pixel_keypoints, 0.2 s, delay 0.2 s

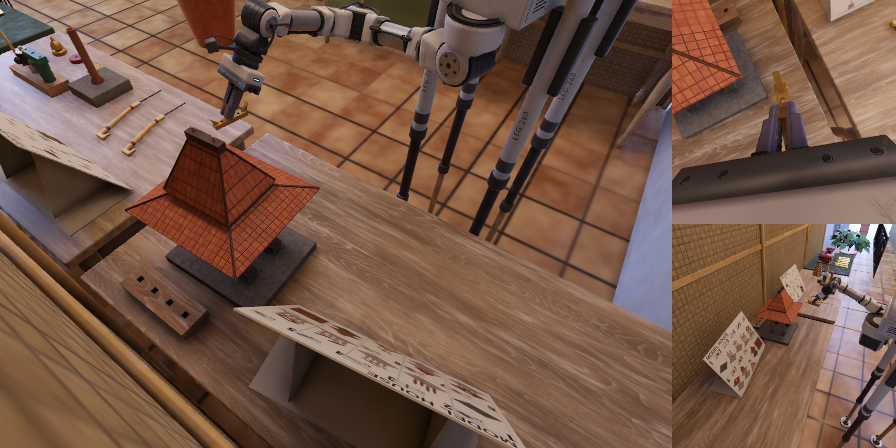R -264 -272 924, -44 81 39, -68 -58 45, 7. Base. Camera 776, 0 -62 -78

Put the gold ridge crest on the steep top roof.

R402221376383302392379296391 B500500500
